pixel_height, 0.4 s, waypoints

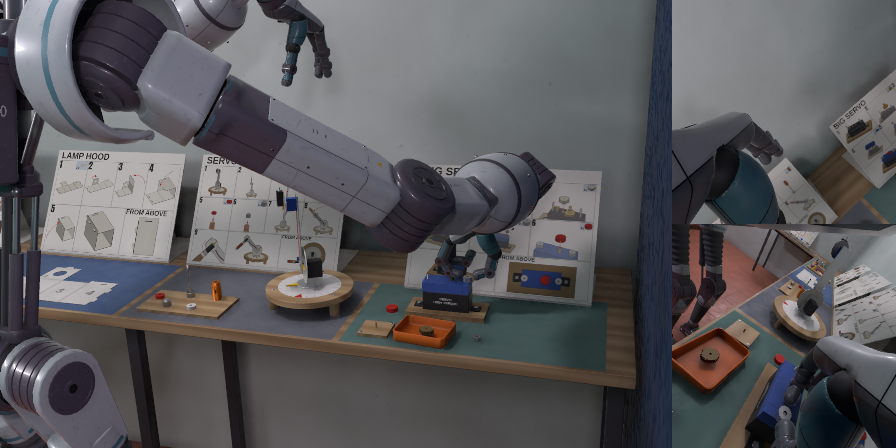R 251 625 1513, -1 100 1, -95 -1 31, 8, tips 24 38 133, 26 78 135, 9 54 93. L -73 192 1645, 0 100 0, -52 0 -85, 119, tips 21 14 152, 30 -130 154, 6 -130 154. Base. Camera 704, -1 31 95, 100 5 0

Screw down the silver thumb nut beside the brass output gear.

R466278080498496500499t500502500i500499500m500500500 L305073513500500500500 B500500500
